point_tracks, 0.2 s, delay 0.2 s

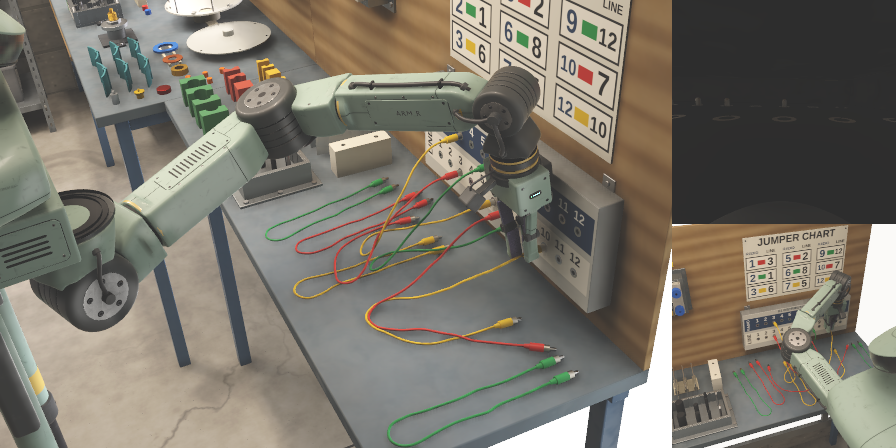R 274 32 1171, 24 76 60, 39 49 -78, 11. Base. Camera 829, -9 -82 -56
0: (516.1, 179.4, 1.098)
1: (519.0, 239.8, 1.183)
2: (531.2, 250.8, 1.159)
base: (0.000, 0.000, 0.000)

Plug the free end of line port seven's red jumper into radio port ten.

0: (515.3, 179.0, 1.096)
1: (515.2, 236.8, 1.187)
2: (533.4, 253.1, 1.151)
